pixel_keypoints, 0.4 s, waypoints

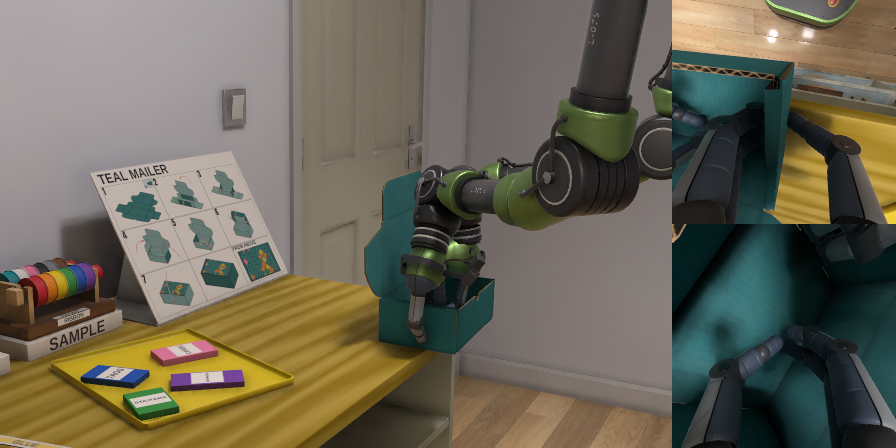R 167 162 1507, -49 86 -11, -79 -50 -35, 2, tips 0 -10 145, 12 10 146, -12 9 146. L 145 181 1387, 1 94 34, -45 31 -84, 3, tips 0 10 143, 12 -11 145, -12 -10 145. Base. Camera 478, 1 -98 -20

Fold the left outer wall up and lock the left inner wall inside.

R623556501604653505581633497t500468506i500500500m500500500 L585565493584664502588655499t500473483i500520490m500521489 B500500500
